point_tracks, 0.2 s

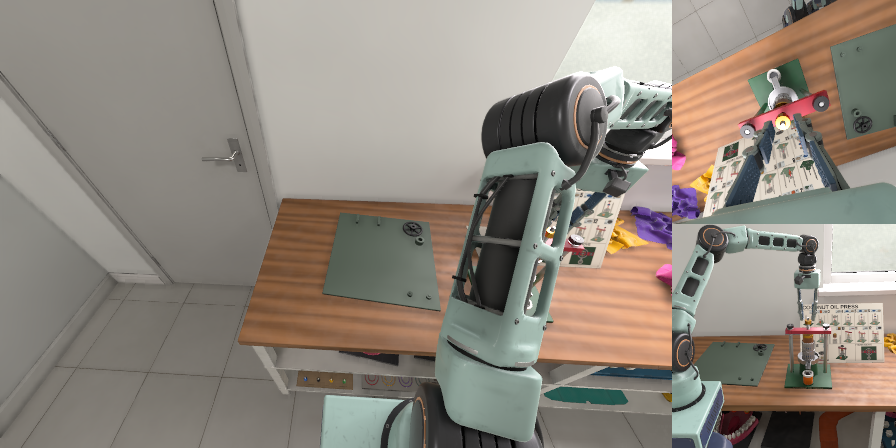R 543 0 629, 0 71 71, -98 -15 14, 36. Base. Camera 738, 0 -70 -71
0: (590.0, 183.3, 0.544)
1: (568.0, 224.7, 0.625)
2: (543.0, 221.4, 0.633)
base: (0.000, 0.000, 0.000)

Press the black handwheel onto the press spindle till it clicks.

0: (589.6, 177.2, 0.544)
1: (567.6, 219.4, 0.625)
2: (542.7, 216.3, 0.633)
